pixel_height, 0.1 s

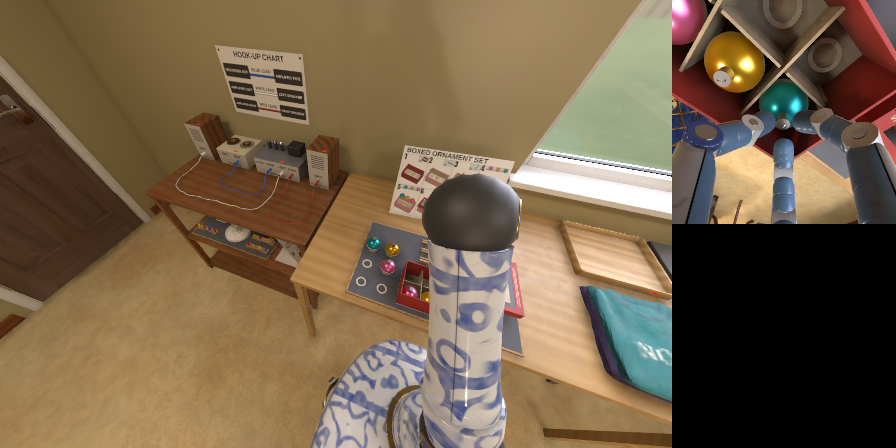R 361 664 274, 5 100 -8, 99 -6 -11, 19, tips 0 -17 147, 15 9 147, -15 8 146. Base. Camera 761, 0 75 66, 100 0 0

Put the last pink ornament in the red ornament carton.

R447291113502507499502t500498500i502500500m499500500 B500500500
